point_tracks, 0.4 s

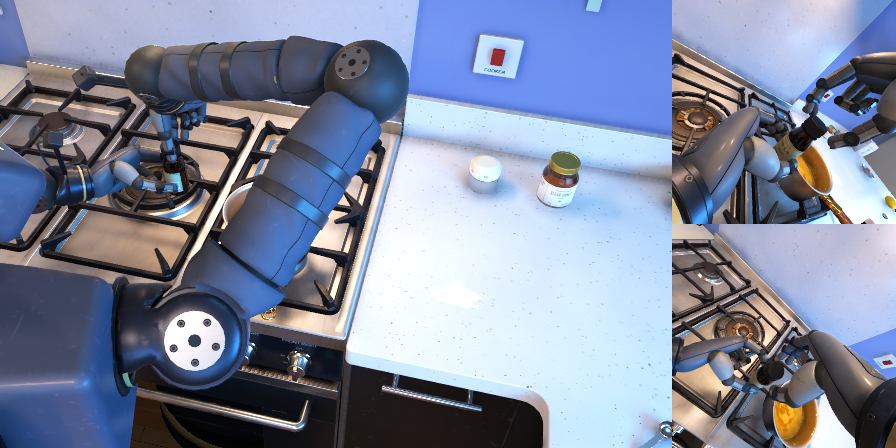R -259 -130 1148, -4 72 69, 5 -69 72, 43, tips 15 18 125, 23 76 126, 6 75 125, -10 41 62, -22 40 56. L -272 -79 1200, 96 28 7, -15 68 -72, 31, tips 15 -22 124, 24 -68 125, 7 -68 125, -10 -42 56, -22 -42 51. Camera 952, 4 -72 -69
0: (165.1, 78.0, 1.064)
1: (170.0, 154.2, 1.125)
2: (178.2, 130.5, 1.170)
3: (0.015, 0.018, 0.125)
4: (0.023, 0.076, 0.126)
5: (0.006, 0.075, 0.125)
6: (-0.010, 0.041, 0.062)
7: (-0.022, 0.040, 0.056)
10: (104.0, 155.7, 1.192)
11: (168.9, 186.0, 1.182)
12: (178.4, 166.9, 1.218)
13: (0.015, -0.022, 0.124)
14: (0.024, -0.068, 0.125)
15: (0.007, -0.068, 0.125)
16: (-0.010, -0.042, 0.056)
17: (-0.022, -0.042, 0.051)

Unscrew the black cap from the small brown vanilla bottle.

0: (164.7, 79.2, 1.065)
1: (169.6, 155.3, 1.126)
2: (177.8, 131.5, 1.171)
4: (0.023, 0.075, 0.126)
6: (-0.010, 0.041, 0.065)
7: (-0.022, 0.039, 0.059)
10: (103.8, 155.5, 1.192)
11: (170.2, 183.0, 1.187)
12: (176.9, 169.4, 1.213)
13: (0.016, -0.042, 0.119)
14: (0.023, -0.058, 0.123)
15: (0.006, -0.058, 0.121)
16: (-0.010, -0.043, 0.056)
